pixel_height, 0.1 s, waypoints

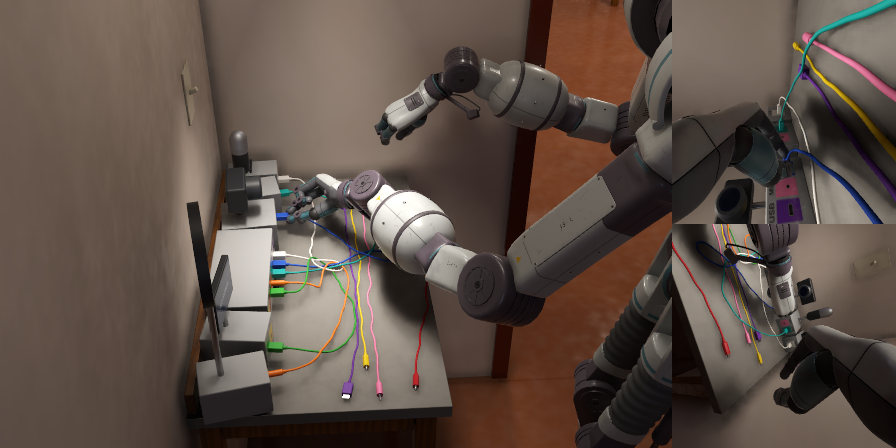R 108 940 1726, -24 81 53, -90 1 -44, 8, tips 21 38 153, 24 78 155, 8 54 93. L -139 1040 1551, -84 54 -1, 11 15 -98, 1, tips 22 -42 153, 24 -73 154, 9 -54 92. Base. Camera 1084, -2 57 82, 100 4 0

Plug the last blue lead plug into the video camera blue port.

R391138141499502500499t500500500i500500500m500500500 L292212045499498500508t500505500i499494501m500500500 B500500500
